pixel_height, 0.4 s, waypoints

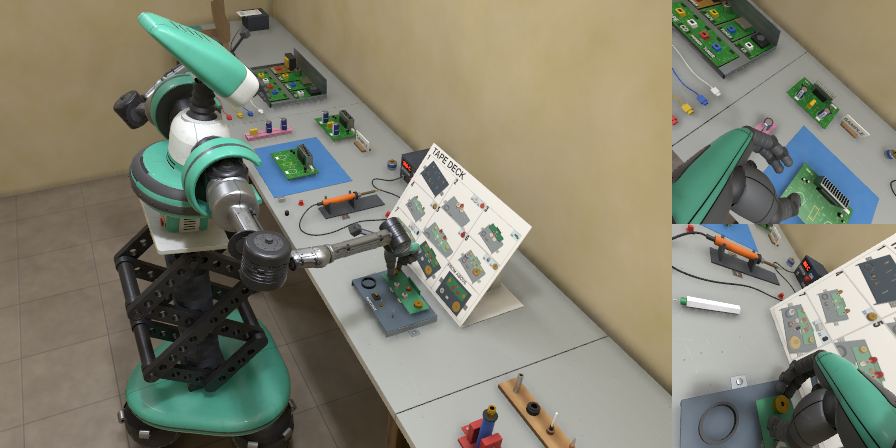R 166 1050 1214, -1 100 -1, 33 1 94, 28, tips 15 25 124, 24 68 126, 6 68 125, -10 41 66, -22 39 60. L -229 897 1925, 59 61 -53, -21 -51 -83, 32, tips 15 -24 124, 24 -70 125, 6 -70 125, -10 -40 66, -21 -39 60. Base. Camera 1096, 1 60 80, 100 -2 0

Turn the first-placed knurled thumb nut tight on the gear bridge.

R393270046501449500499t500500500i500501500m500500500r500500500l500500500 L263095199500500501499t500501500i500500500m500501500r500500499l500500500 B500500500
